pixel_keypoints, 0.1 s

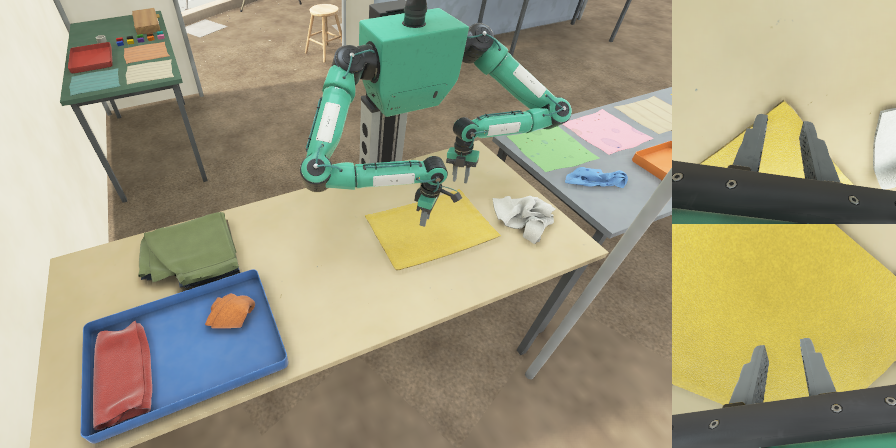R 312 -17 1429, 1 73 68, -45 61 -65, 32. L 488 -177 1598, 10 79 61, 89 21 -41, 32. Base. Camera 1870, -2 -70 -72

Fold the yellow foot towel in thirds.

R608456488605490489599502492 L625391497629433501616431497 B500500500
